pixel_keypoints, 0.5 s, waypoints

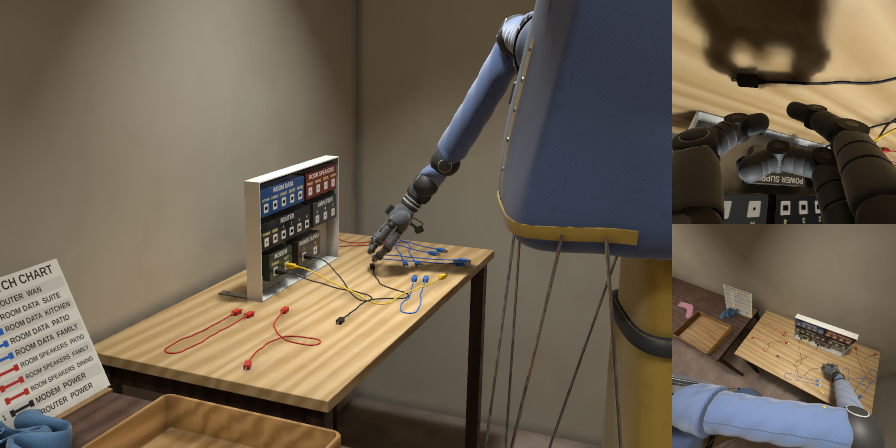R 114 87 2574, -60 78 15, 6 24 -97, 0, tips 0 -29 171, 15 12 178, -15 -25 119. Base. Camera 1573, 0 -97 -23

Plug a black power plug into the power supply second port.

R558493496536535505534537505t500500500i500500500m500500500
